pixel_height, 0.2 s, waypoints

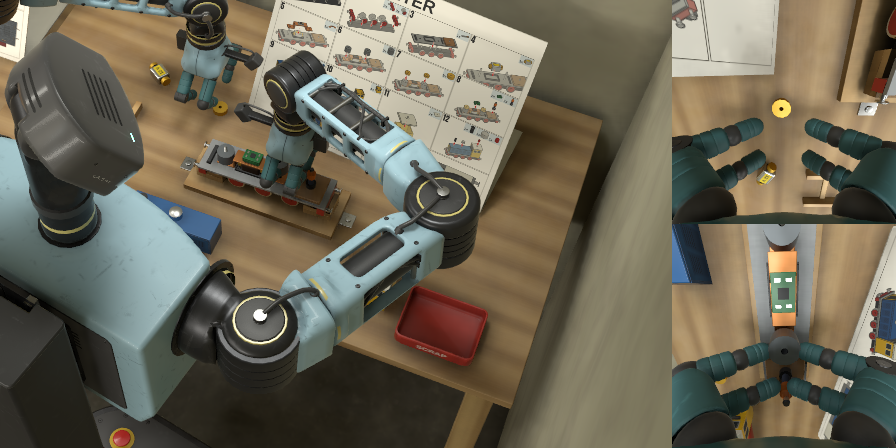R 12 1386 972, 0 100 1, 36 -1 93, 21, tips 19 -18 109, 19 19 109, -19 11 105, -19 -11 105. L -125 1413 1147, 0 100 0, -36 0 -93, 35, tips 18 26 110, 19 -26 110, -19 -26 110, -19 26 110. Base. Camera 1459, 5 84 54, 100 -6 0

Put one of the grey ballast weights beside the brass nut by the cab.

R291172097500500500487t500506497i500493496m500500500r500500500 L210097071500500500500t501501500i500500500m500500500r500500500 B500500500
